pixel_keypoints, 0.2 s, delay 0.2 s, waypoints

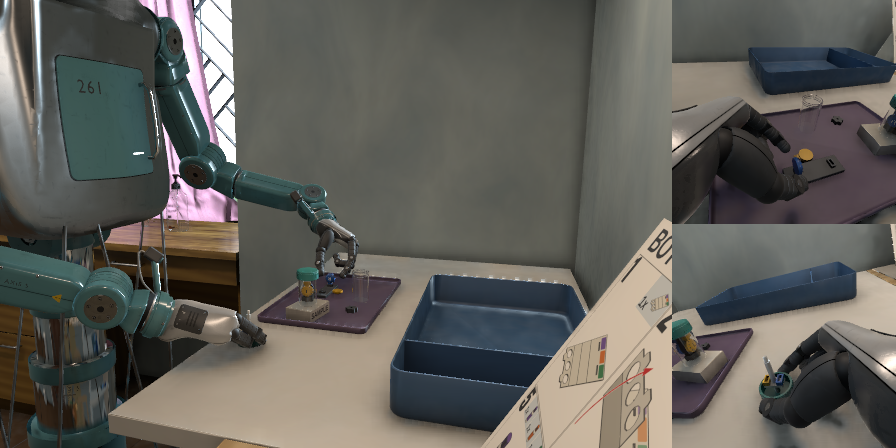R -140 178 820, 41 43 80, 87 6 -48, 19, tips 16 23 124, 15 70 125, 6 45 63. L -8 101 1111, -23 81 -54, -95 -5 32, 20, tips 15 -23 125, 15 -71 126, 6 -43 74. Base. Camera 326, 0 -99 -17

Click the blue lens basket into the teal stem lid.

R364633500405664496417668504t499506498i501493499m500500501 L507507496488575494502576496t500500500i500500500m500500500 B500499500
